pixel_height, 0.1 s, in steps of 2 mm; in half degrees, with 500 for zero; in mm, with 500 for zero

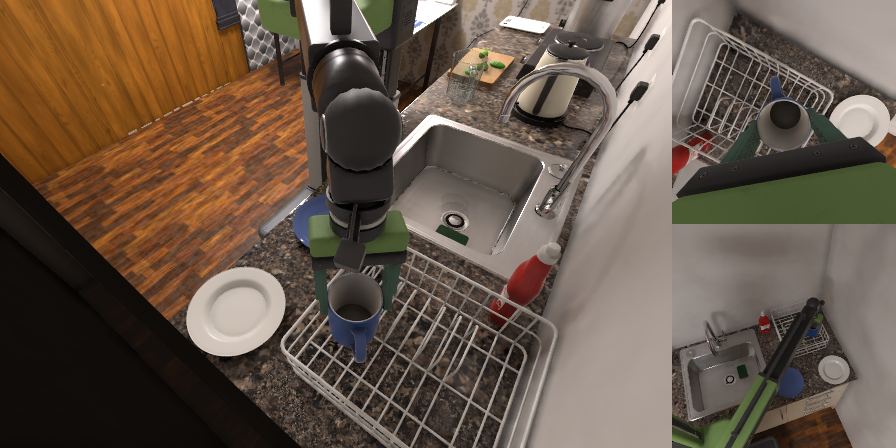R 25 428 226, 1 99 -15, -100 0 -9, 78. Camera 1558, 0 76 65, 100 1 0

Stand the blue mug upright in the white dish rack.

R344308566500486500478
